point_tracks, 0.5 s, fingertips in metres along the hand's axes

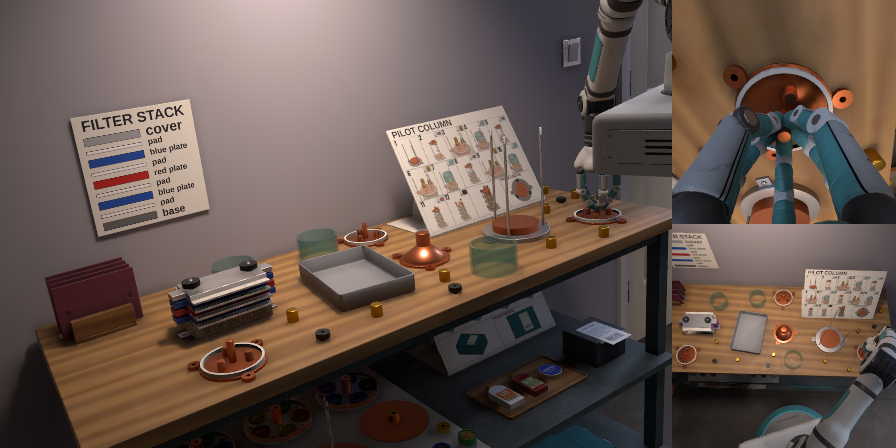R 655 -52 1591, 12 95 28, -64 29 -71, 7, tips 0 -11 146, 11 -3 146, 7 10 146, -7 10 146, -11 -3 146. Base. Camera 515, -12 -95 -28
0: (596.0, 155.1, 1.558)
1: (598.3, 200.7, 1.601)
2: (594.5, 203.6, 1.582)
3 thumb: (0.000, -0.011, 0.146)
4 index: (0.011, -0.003, 0.146)
5 middle: (0.007, 0.010, 0.146)
6 ring: (-0.007, 0.010, 0.146)
7 little: (-0.011, -0.003, 0.146)
base: (0.000, 0.000, 0.000)

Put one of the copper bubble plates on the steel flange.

0: (593.5, 127.8, 1.539)
1: (597.9, 173.7, 1.589)
2: (590.1, 178.4, 1.555)
3 thumb: (0.000, 0.016, 0.126)
4 index: (-0.025, 0.008, 0.113)
5 middle: (-0.015, -0.020, 0.113)
6 ring: (0.015, -0.020, 0.113)
7 little: (0.025, 0.008, 0.112)
